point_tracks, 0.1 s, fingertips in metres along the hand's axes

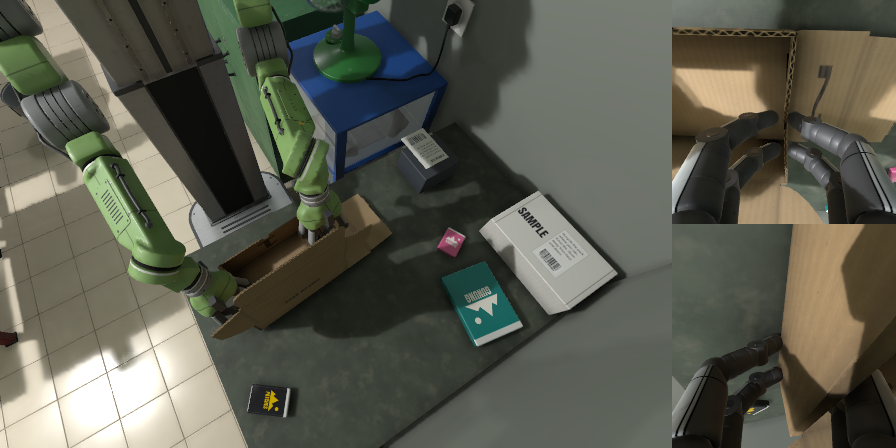R -201 200 756, 44 55 71, 72 -69 10, 8, tips 18 -8 143, 18 16 144, -18 14 145, -18 -8 145. L -23 35 781, 12 60 79, 81 -52 27, 7, tips 18 10 145, 18 -13 145, -18 -10 146, -18 12 146. Base. Camera 799, 2 -42 -91
0: (209.8, 289.0, 0.670)
1: (242.3, 314.9, 0.755)
2: (251.4, 306.1, 0.757)
3 thumb: (0.018, -0.008, 0.143)
4 index: (0.018, 0.016, 0.144)
5 middle: (-0.018, 0.014, 0.145)
6 ring: (-0.018, -0.008, 0.145)
10: (317.0, 204.9, 0.686)
11: (330.0, 234.6, 0.785)
12: (320.6, 240.7, 0.778)
13 thumb: (0.018, 0.010, 0.145)
14 index: (0.018, -0.013, 0.145)
15 middle: (-0.018, -0.010, 0.146)
16 ring: (-0.018, 0.012, 0.146)
base: (0.000, 0.000, 0.000)

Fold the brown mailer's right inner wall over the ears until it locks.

0: (209.7, 288.9, 0.670)
1: (243.6, 313.7, 0.755)
2: (250.1, 307.4, 0.756)
3 thumb: (0.018, -0.004, 0.142)
4 index: (0.018, 0.012, 0.142)
5 middle: (-0.018, 0.001, 0.141)
6 ring: (-0.018, 0.003, 0.140)
10: (331.1, 188.0, 0.669)
11: (344.0, 218.6, 0.773)
12: (322.8, 231.2, 0.752)
13 thumb: (0.019, 0.029, 0.146)
14 index: (0.018, -0.033, 0.146)
15 middle: (-0.018, -0.030, 0.146)
16 ring: (-0.018, 0.030, 0.146)
